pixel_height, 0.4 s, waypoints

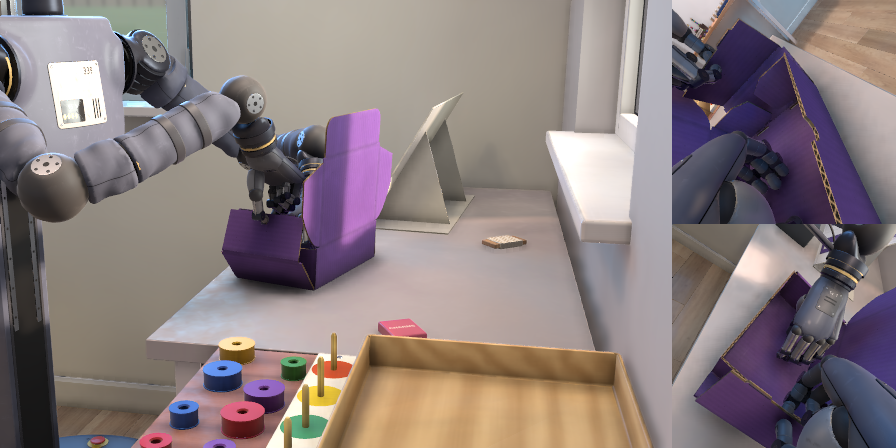R -110 329 1336, -2 97 -23, 47 21 86, 0, tips 17 38 106, 19 51 109, 7 45 63, -10 43 56, -22 41 51. L -45 419 1481, 17 98 -7, 28 2 96, 38, tips 13 -24 123, 19 -81 125, 4 -73 125, -13 -76 122, -27 -78 109. Base. Camera 436, 0 24 97, 100 0 0

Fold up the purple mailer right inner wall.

R280217114488501506500t503519487i505481484m500500500r500500500l500500500 L309264000503501501501t503502501i502504501m500499500r500500500l500501500 B500500500
